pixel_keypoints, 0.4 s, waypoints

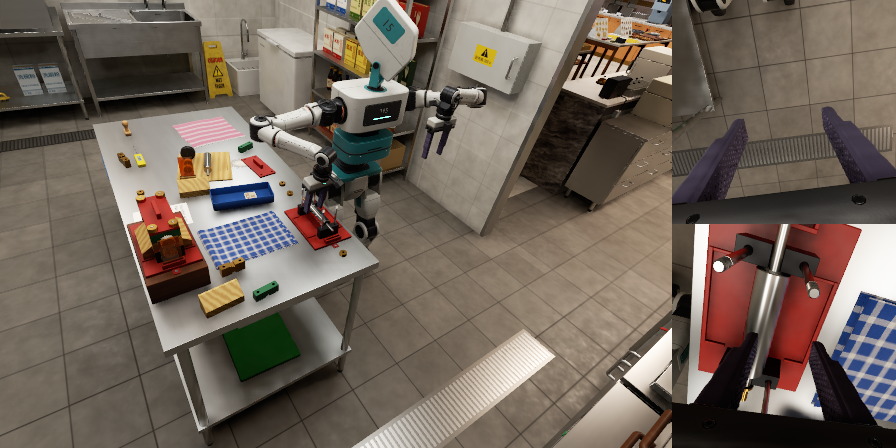R -91 -67 1480, -22 65 72, -76 35 -54, 56. L 421 -309 1608, -10 77 63, 83 -28 48, 80. Base. Camera 1005, 10 -77 -63

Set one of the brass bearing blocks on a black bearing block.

R464454459463479466451496449 L602356500602391500586397500 B500500500
